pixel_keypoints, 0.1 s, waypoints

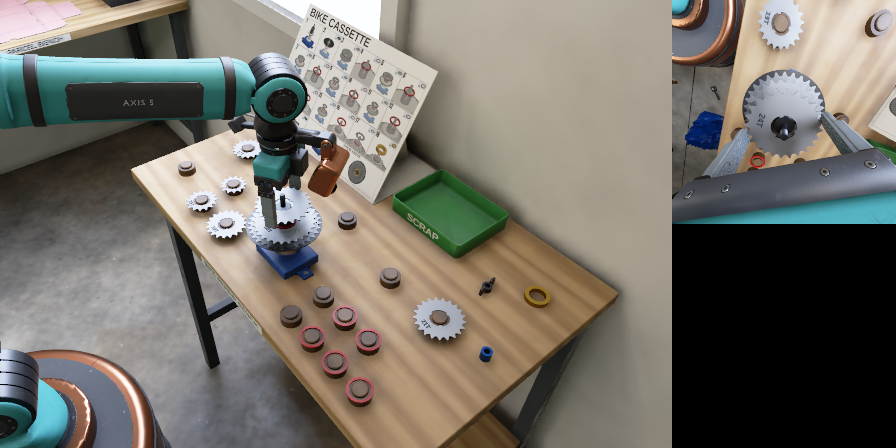R -93 -40 985, -1 73 69, 32 -65 69, 99. Base. Camera 789, 0 -73 -69

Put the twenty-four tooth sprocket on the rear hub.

R443388506435500509458443502 B500500500
